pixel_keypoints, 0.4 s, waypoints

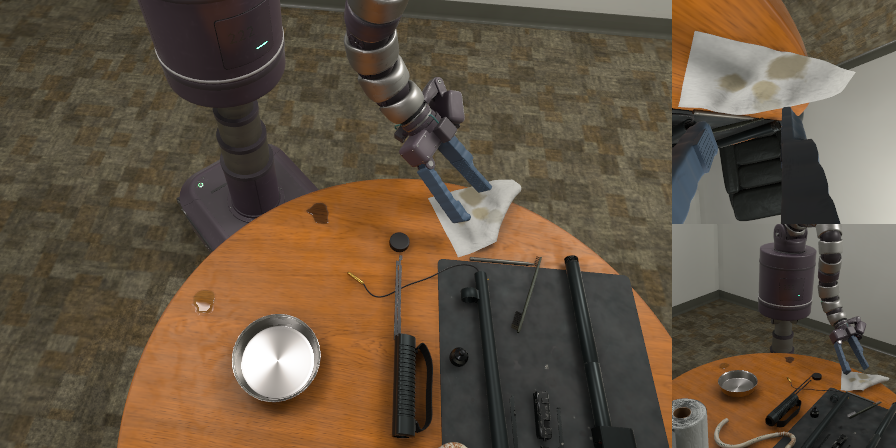R 293 -73 996, 70 65 29, 54 -75 39, 76. Camera 873, 1 -52 -86

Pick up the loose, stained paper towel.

R602402533
